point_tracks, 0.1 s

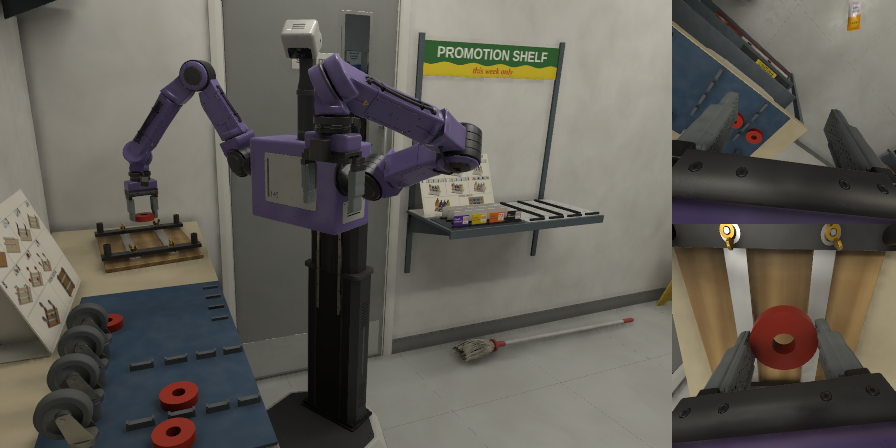R -657 -29 1595, -1 97 26, -75 16 -64, 65. L -8 -43 859, -2 96 27, 79 18 -58, 94. Base. Camera 550, 2 -96 -27
0: (139.4, 179.8, 1.564)
1: (155.2, 212.7, 1.623)
2: (130.0, 216.5, 1.568)
10: (331.8, 133.2, 0.826)
11: (356.1, 204.3, 0.825)
12: (307.2, 194.9, 0.892)
base: (0.000, 0.000, 0.000)

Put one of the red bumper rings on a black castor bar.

0: (148.9, 175.2, 1.648)
1: (162.1, 206.6, 1.705)
2: (141.4, 209.7, 1.656)
10: (331.8, 133.1, 0.826)
11: (356.1, 204.1, 0.826)
12: (307.2, 194.8, 0.892)
